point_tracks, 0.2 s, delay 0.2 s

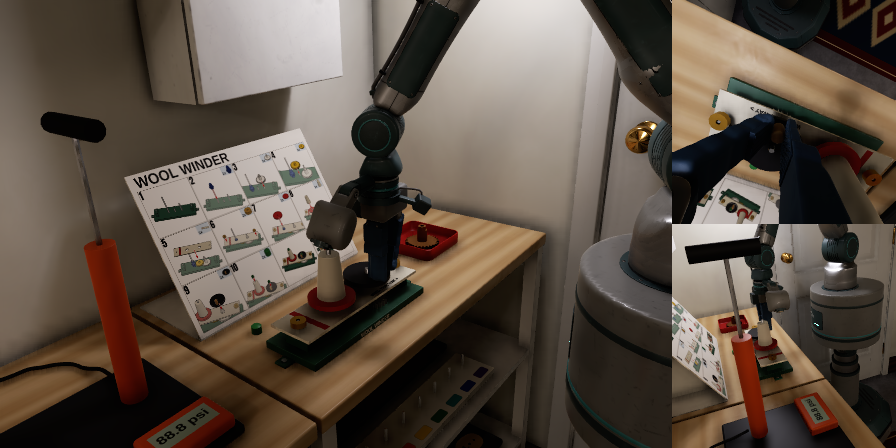R 75 82 959, 3 92 39, -57 34 -75, 14. Base. Camera 517, -6 -93 -37
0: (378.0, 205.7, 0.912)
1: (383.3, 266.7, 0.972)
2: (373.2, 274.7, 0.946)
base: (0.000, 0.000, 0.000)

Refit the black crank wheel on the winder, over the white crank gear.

0: (378.1, 206.9, 0.913)
1: (385.8, 265.7, 0.979)
2: (370.4, 278.0, 0.940)
